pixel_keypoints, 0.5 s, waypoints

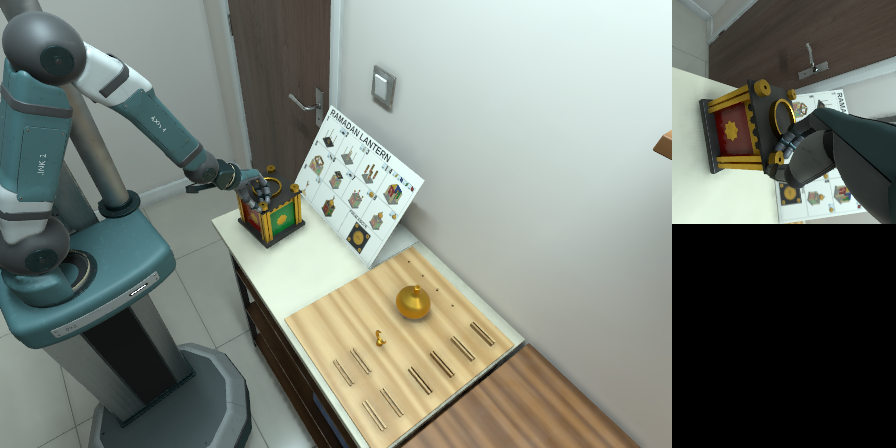R -200 -55 1104, 36 72 59, 31 -69 65, 17, tips 16 29 124, 24 61 125, 6 61 125. Base. Camera 943, 3 -68 -73

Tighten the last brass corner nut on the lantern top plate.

R412414496423473506428466495t503528489i497486495m499487494 B500500500
